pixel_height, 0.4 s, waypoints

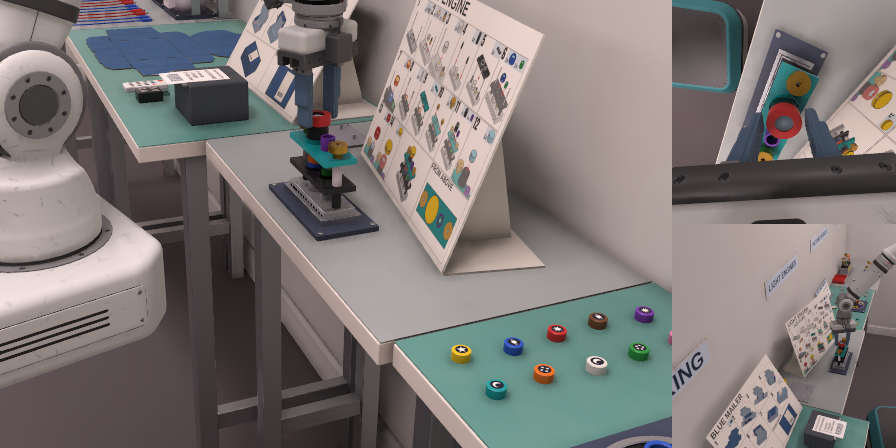R -16 344 1089, 1 100 1, 63 -1 78, 43. Base. Camera 481, 1 42 91, 100 -2 0

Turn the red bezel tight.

R317112137500397500500 B500500500
